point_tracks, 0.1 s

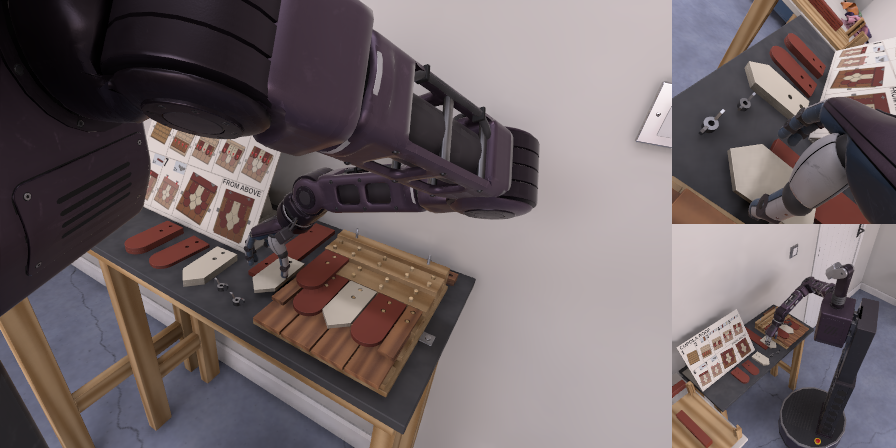R -126 77 700, -6 87 50, -85 -30 43, 61, tips 12 2 105, 20 76 106, 6 77 106, -8 34 55, -18 33 50. Base. Camera 475, 6 -86 -50
0: (265.0, 207.2, 0.640)
1: (284.5, 272.1, 0.683)
2: (250.8, 256.8, 0.717)
3: (0.012, 0.002, 0.105)
4: (0.020, 0.076, 0.106)
5: (0.006, 0.077, 0.106)
6: (-0.008, 0.034, 0.055)
7: (-0.018, 0.033, 0.050)
base: (0.000, 0.000, 0.000)

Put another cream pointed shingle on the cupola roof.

0: (265.0, 212.7, 0.646)
1: (284.3, 276.7, 0.688)
2: (250.8, 261.4, 0.723)
7: (-0.017, 0.033, 0.050)
